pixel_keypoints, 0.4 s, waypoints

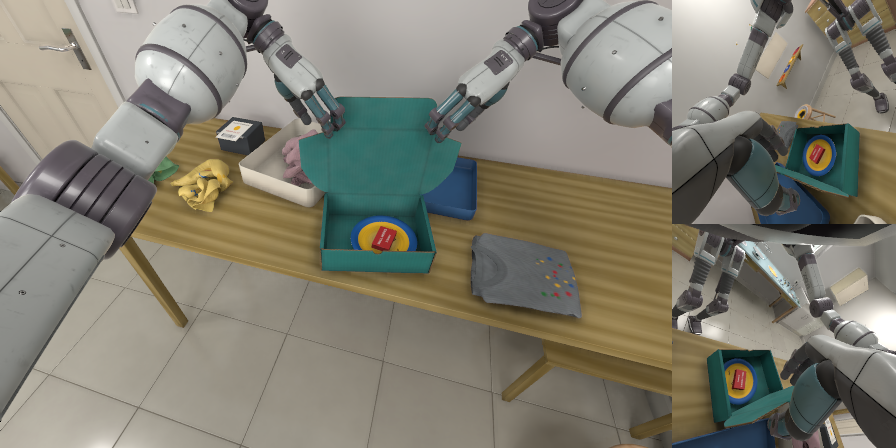R 246 -205 689, -28 49 82, -78 38 -49, 60, tips 22 18 153, 30 98 155, 6 98 154. L -41 -221 702, 31 52 79, -69 -45 57, 60, tips 21 -18 154, 30 -98 155, 6 -99 155. Base. Head -5 46. Camera 1436, 0 -70 -72

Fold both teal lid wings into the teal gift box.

R638321583616376572593391571t500500500i500500500m500499500 L460316569469371561493388561t500500500i500500500m500500500 B500500500 E501500
